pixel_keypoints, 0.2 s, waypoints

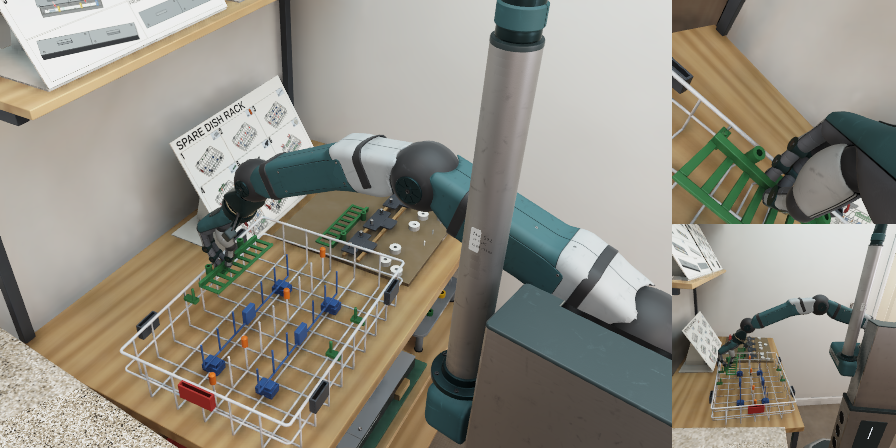R -222 71 1362, 10 80 59, -85 -24 47, 3, tips 15 36 124, 24 54 125, 6 54 126. Base. Camera 998, 0 -81 -58

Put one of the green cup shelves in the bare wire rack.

R361483490378558492371555489t500512495i498494497m500493496 B500500500
